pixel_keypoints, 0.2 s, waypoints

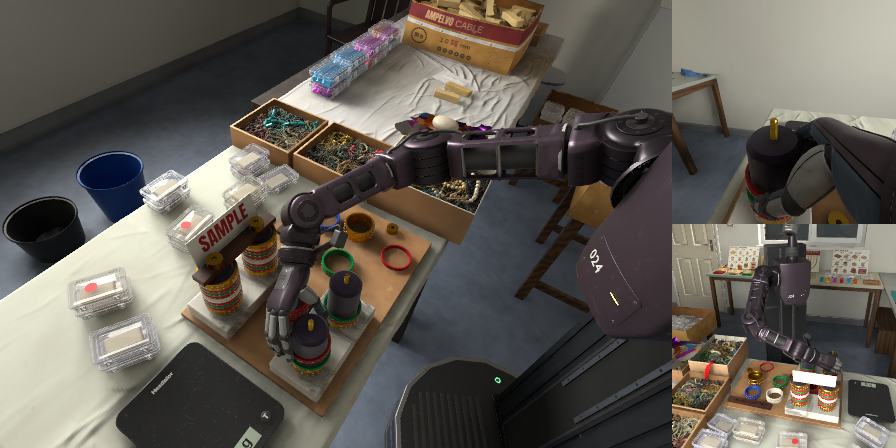R -46 182 630, 38 89 26, -66 46 -59, 66, tips 16 3 104, 18 85 105, 3 77 105, -11 85 102, -23 84 88. Base. Camera 693, 8 -68 -73

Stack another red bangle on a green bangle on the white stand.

R440579514486652506456692521t499509500i500500500m501488499r500501500l500501500 B500500500
